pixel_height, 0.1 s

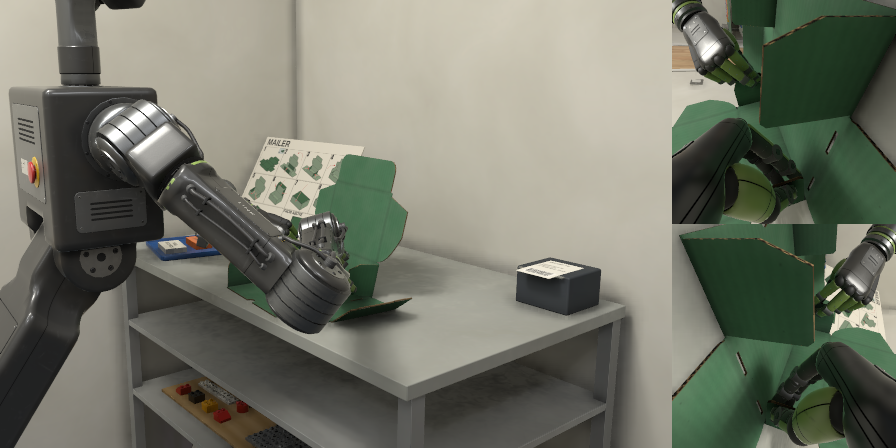R 24 407 1352, 60 69 40, -55 -1 84, 0, tips 14 40 124, 19 52 125, 7 52 124, -10 43 56, -22 42 51. L -93 404 1541, 61 69 39, -55 0 84, 0, tips 12 -39 124, 25 -50 126, 4 -51 124, -10 -43 56, -22 -42 51. Base. Camera 442, 0 20 98, 100 0 0

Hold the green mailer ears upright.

R346292023t505530484i500484492m497485492r500499500l500500500 L292268020500499501500t509468484i494517491m501513493r500500500l500500500 B500500500
